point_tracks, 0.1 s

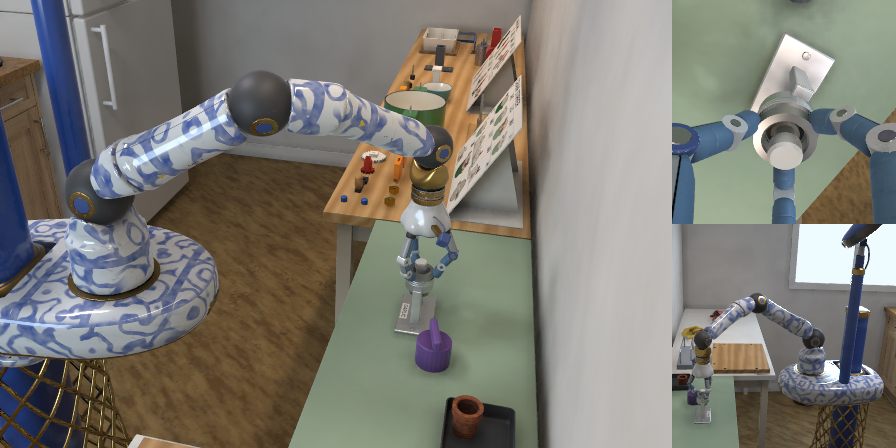R 164 85 1263, -1 87 49, -96 -15 25, 42, tips 0 -29 146, 26 14 146, -24 14 146. Camera 808, 2 -87 -49
0: (425.1, 212.3, 1.204)
1: (436.5, 270.1, 1.255)
2: (404.7, 264.8, 1.270)
3: (0.000, -0.029, 0.146)
4: (0.026, 0.014, 0.146)
5: (-0.024, 0.014, 0.146)

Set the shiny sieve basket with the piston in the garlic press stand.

0: (425.1, 212.5, 1.204)
1: (437.2, 270.3, 1.255)
2: (404.1, 264.8, 1.271)
3: (0.000, -0.030, 0.146)
4: (0.028, 0.015, 0.146)
5: (-0.026, 0.015, 0.146)
